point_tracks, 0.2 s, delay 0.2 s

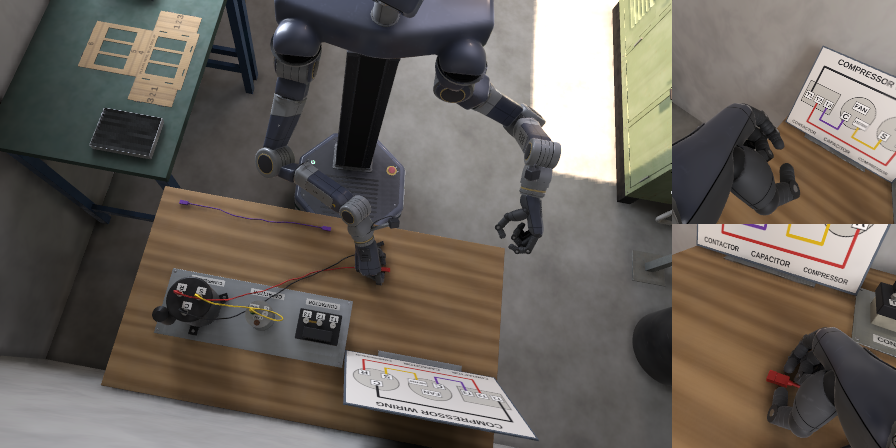R 144 139 1401, 43 34 84, -10 94 -33, 10, tips 18 29 106, 17 65 108, 6 44 74, -10 40 66, -21 38 59. L 422 50 1163, -65 62 44, -59 -77 23, 9, tips 17 -29 107, 18 -64 107, 7 -43 74, -10 -40 66, -21 -39 59. Base. Camera 1360, 5 -32 -95
0: (368.0, 258.1, 1.300)
1: (382.8, 264.0, 1.406)
2: (382.2, 273.7, 1.396)
3: (0.018, 0.029, 0.106)
4: (0.017, 0.065, 0.108)
5: (0.006, 0.044, 0.074)
6: (-0.010, 0.040, 0.066)
7: (-0.021, 0.038, 0.059)
10: (543.0, 212.5, 1.111)
11: (498.8, 238.3, 1.166)
12: (506.6, 247.4, 1.160)
13: (0.017, -0.029, 0.107)
14: (0.018, -0.064, 0.107)
15: (0.007, -0.043, 0.074)
16: (-0.010, -0.040, 0.066)
17: (-0.021, -0.039, 0.059)
base: (0.000, 0.000, 0.000)

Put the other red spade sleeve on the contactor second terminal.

0: (367.9, 258.3, 1.301)
1: (382.6, 265.4, 1.406)
2: (382.1, 272.8, 1.398)
3: (0.017, 0.033, 0.106)
4: (0.018, 0.057, 0.108)
6: (-0.010, 0.040, 0.065)
7: (-0.021, 0.039, 0.059)
10: (543.0, 212.7, 1.111)
11: (498.8, 238.4, 1.167)
12: (506.7, 247.5, 1.160)
14: (0.017, -0.064, 0.107)
17: (-0.021, -0.040, 0.060)
